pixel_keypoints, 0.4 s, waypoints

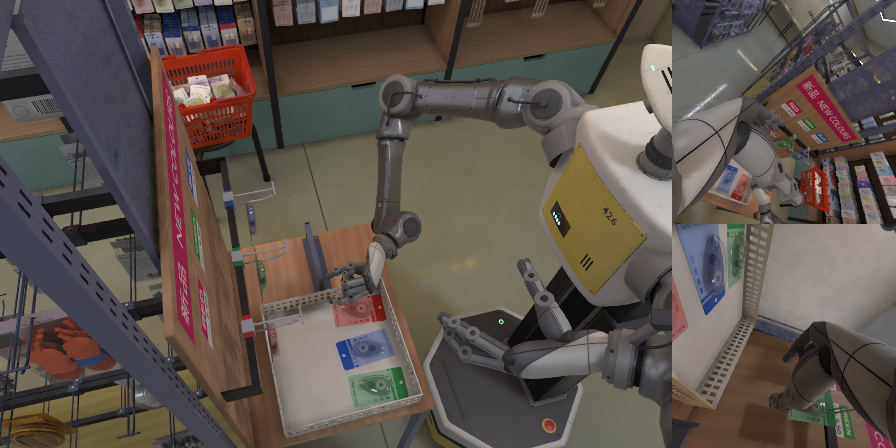R -7 153 1212, -95 30 8, 16 69 -70, 36, tips 13 15 134, 16 87 136, 7 47 80, -11 43 71. L 193 90 642, -44 -62 65, 79 -61 -4, 104, tips 9 10 133, 25 -112 135, 6 -113 135, -11 -113 131. Camera 1252, 0 -57 -82

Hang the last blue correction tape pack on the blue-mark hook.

R561607486520626517523652524t500500500i500501500m500500500r500500500 L717716500
